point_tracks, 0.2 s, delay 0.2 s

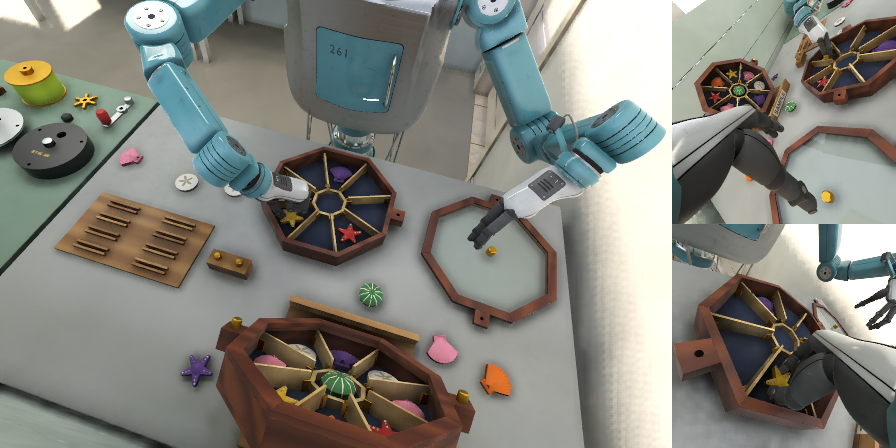R -98 -23 727, -7 54 84, 98 -12 16, 11, tips 16 29 124, 15 66 125, 7 44 67. L 299 4 615, -7 54 84, 86 -39 32, 96, tips 15 12 123, 21 -106 124, 4 -106 125. Base. Camera 629, 7 -54 -84
0: (287.4, 176.0, 0.626)
1: (282.8, 213.1, 0.724)
2: (297.1, 211.5, 0.729)
3: (0.016, 0.029, 0.124)
4: (0.015, 0.066, 0.125)
5: (0.007, 0.044, 0.067)
10: (535.5, 183.0, 0.514)
11: (519.8, 213.0, 0.633)
12: (475.1, 237.7, 0.596)
13: (0.015, 0.012, 0.123)
14: (0.021, -0.106, 0.124)
15: (0.004, -0.106, 0.125)
base: (0.000, 0.000, 0.000)

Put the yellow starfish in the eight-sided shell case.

0: (287.2, 177.4, 0.627)
1: (283.0, 213.8, 0.726)
2: (296.9, 212.1, 0.731)
3: (0.016, 0.028, 0.124)
4: (0.015, 0.065, 0.125)
